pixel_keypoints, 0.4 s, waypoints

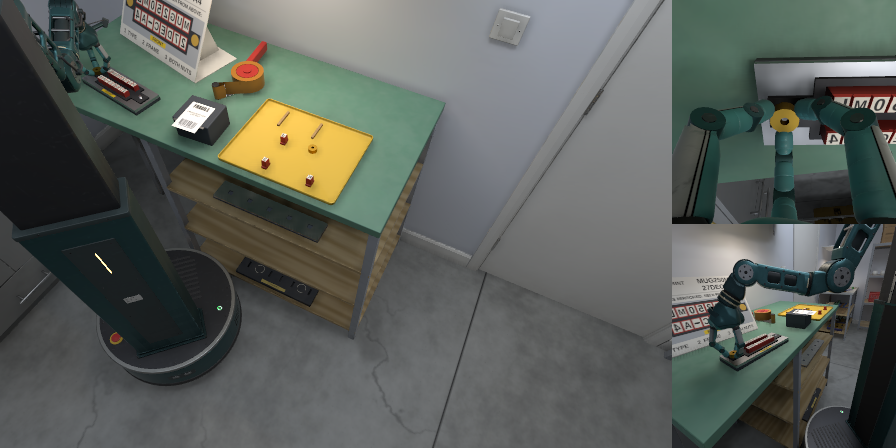R -791 -513 1390, -5 56 83, 41 77 -50, 23, tips 0 -19 152, 18 10 152, -18 10 151. Base. Camera 1836, 5 -56 -82

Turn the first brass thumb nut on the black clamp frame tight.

R245217501261261502262274499t500495500i504503500m497502500 B499500501
